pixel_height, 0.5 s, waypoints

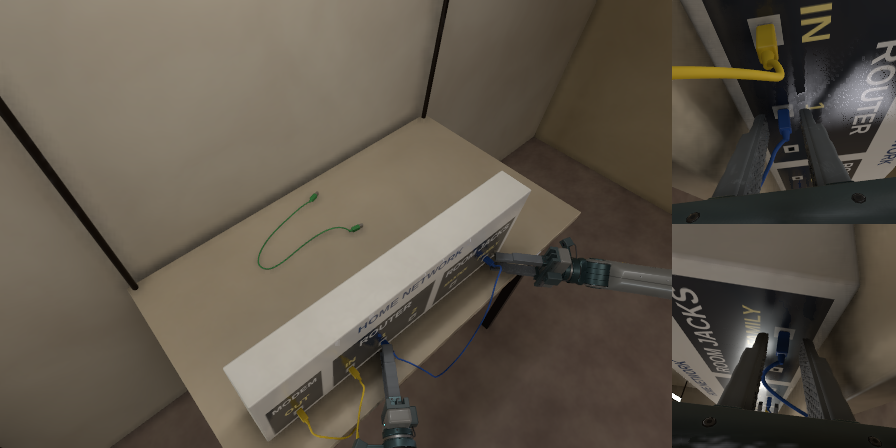R 435 948 628, -99 0 14, 0 100 0, 34. L 116 947 372, -6 1 100, 0 -100 1, 34. Base. Camera 997, 0 78 63, 100 0 0

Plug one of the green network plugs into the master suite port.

R522263069499499499500 L396374059501500501503 B500500500
